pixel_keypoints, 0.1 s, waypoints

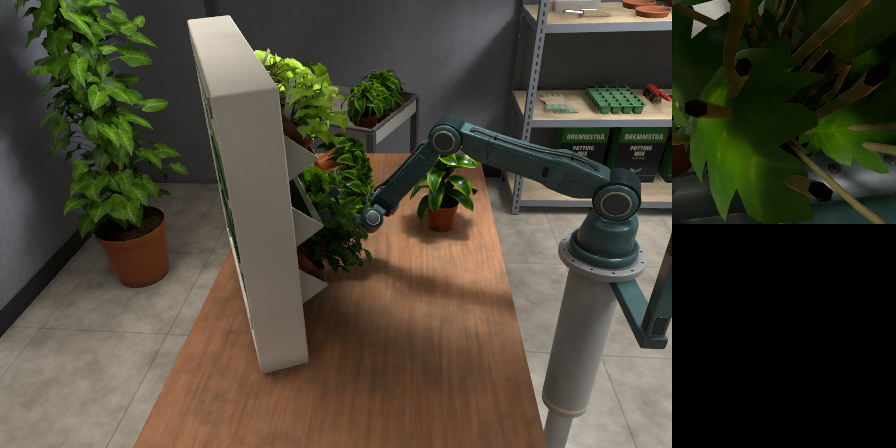R -127 17 1340, -99 11 -12, -16 -41 90, 91. Camera 878, -5 -84 -53

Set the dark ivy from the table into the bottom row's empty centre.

R496500499450523502446497497
